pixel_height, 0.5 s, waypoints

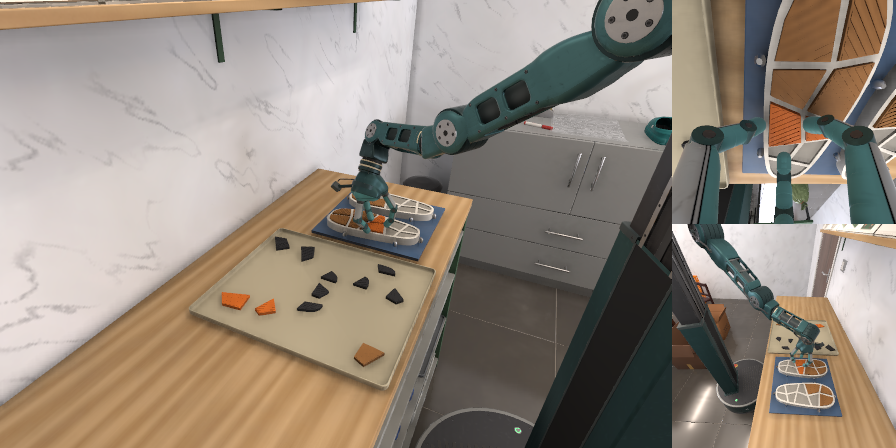R 112 567 955, 19 98 5, 69 -17 70, 50, tips 0 -33 152, 30 17 152, -28 16 152. Base. Camera 622, 0 51 86, 100 -1 0

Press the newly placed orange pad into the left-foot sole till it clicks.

R376217065502500501501t500499501i499500500m499501500 B500500500
